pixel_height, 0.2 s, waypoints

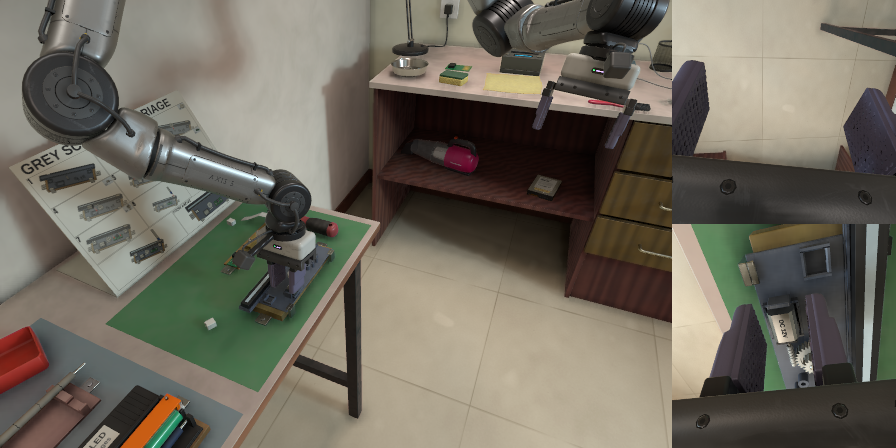R -114 565 591, -7 99 -15, -89 1 45, 30. L 356 298 624, -24 94 -23, -84 -8 54, 94. Base. Camera 621, -2 60 80, 100 4 0

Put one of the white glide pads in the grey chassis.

R266280070505510494503 L573130323
